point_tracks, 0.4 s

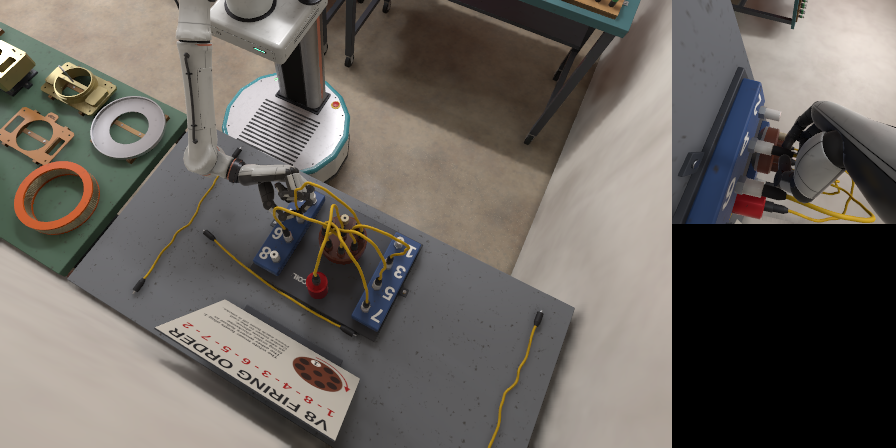R -94 -22 1104, 52 85 8, 85 -53 5, 0, tips 22 52 152, 26 82 156, 9 64 89, -14 61 79, -31 59 72. Base. Camera 1129, -1 -37 -93
0: (276.6, 176.7, 1.095)
1: (297.1, 216.7, 1.104)
2: (303.4, 212.9, 1.105)
3: (0.022, 0.052, 0.152)
4: (0.026, 0.082, 0.156)
5: (0.009, 0.064, 0.089)
6: (-0.014, 0.061, 0.079)
7: (-0.031, 0.059, 0.072)
base: (0.000, 0.000, 0.000)

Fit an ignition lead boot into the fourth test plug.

0: (276.5, 176.6, 1.094)
1: (297.0, 216.7, 1.103)
2: (303.3, 212.8, 1.104)
3: (0.027, 0.065, 0.148)
4: (0.029, 0.067, 0.149)
6: (-0.014, 0.062, 0.079)
